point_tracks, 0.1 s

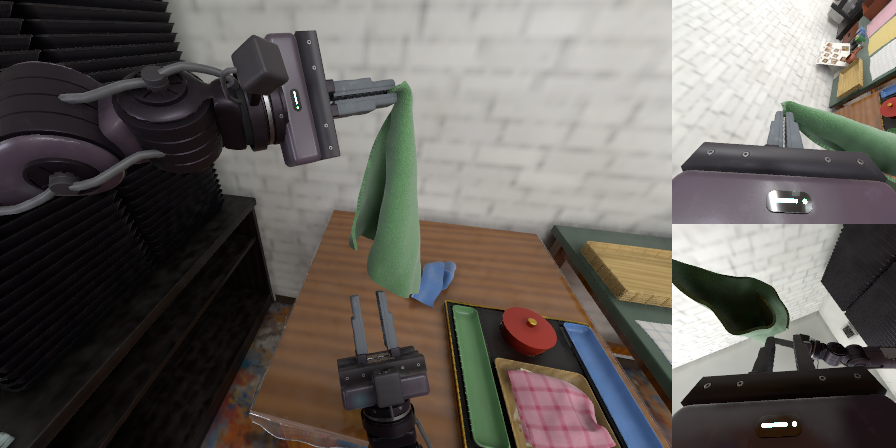R 45 108 369, -16 -98 15, -99 15 -7, 26. L 51 -143 295, 90 -28 33, 20 95 24, 2. Base. Head 12 36. Camera 1286, 0 -81 -59
0: (383.5, 393.8, 0.351)
1: (383.6, 298.2, 0.371)
2: (351.5, 303.7, 0.367)
10: (275.5, 107.9, 0.255)
11: (382.9, 104.2, 0.297)
12: (379.7, 82.7, 0.292)
base: (0.000, 0.000, 0.000)
head: (0.211, 0.629)

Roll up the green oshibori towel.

0: (372.3, 375.0, 0.365)
1: (376.1, 284.2, 0.381)
2: (344.9, 288.7, 0.375)
10: (279.6, 109.0, 0.252)
11: (385.8, 104.6, 0.297)
12: (382.1, 81.7, 0.291)
